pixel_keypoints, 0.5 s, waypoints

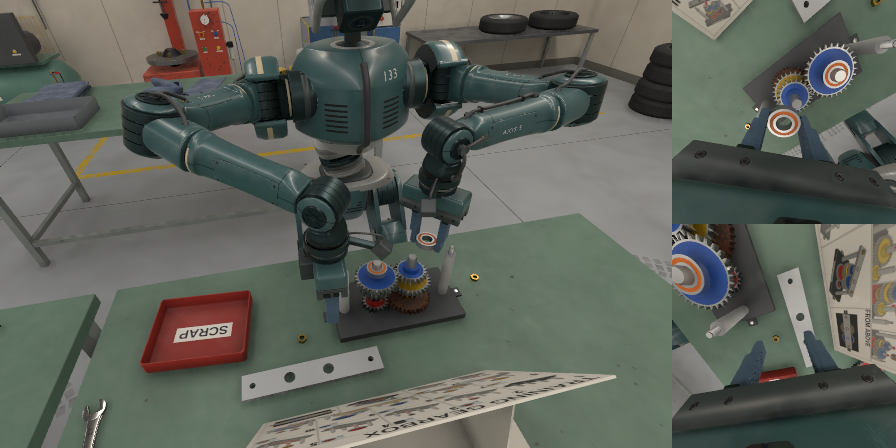R -9 135 603, 3 78 62, 12 61 -78, 55. L 177 31 672, 2 78 62, -80 -36 48, 40. Base. Camera 1443, -3 -78 -62

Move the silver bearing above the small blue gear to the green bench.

R533473587529529574534571581 L663464503633536490660542514 B500500500
